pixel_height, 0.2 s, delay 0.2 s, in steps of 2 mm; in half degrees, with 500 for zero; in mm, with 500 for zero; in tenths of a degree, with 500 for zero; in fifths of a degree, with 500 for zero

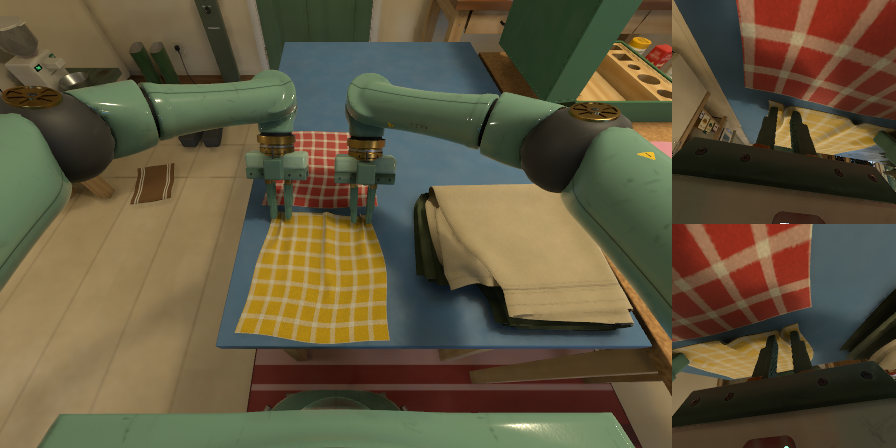R 51 439 301, -2 83 -56, 100 0 -3, 19. L -113 439 312, -2 83 -56, 100 0 -4, 19. Base. Head 0 57. Camera 1236, 0 84 54, 100 0 0

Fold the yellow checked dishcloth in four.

R360216398500500500496 L280212397500500500496 B500500500
